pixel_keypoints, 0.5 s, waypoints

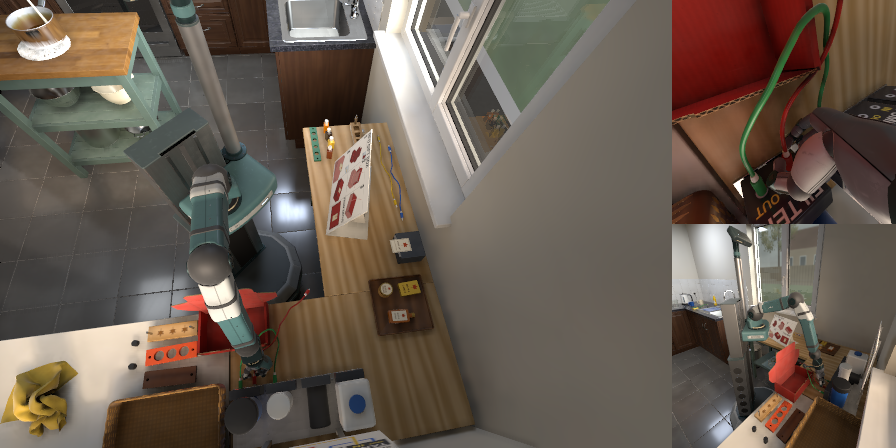R -298 552 1089, -47 83 30, 72 16 68, 9, tips 18 30 106, 19 63 109, 6 44 64. Base. Camera 2037, 6 -44 -89

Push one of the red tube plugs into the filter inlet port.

R430692502414727506418725499t500506500i500492499m500499511 B500500500
